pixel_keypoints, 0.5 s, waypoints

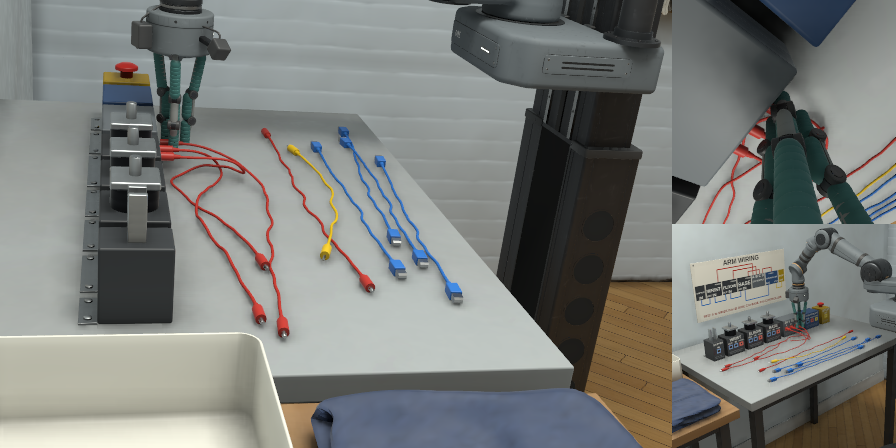R -253 -136 1457, -11 92 37, -4 -38 92, 18. Base. Camera 495, 10 -92 -37

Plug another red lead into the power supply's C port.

R336257499329373500331364497 B500500500
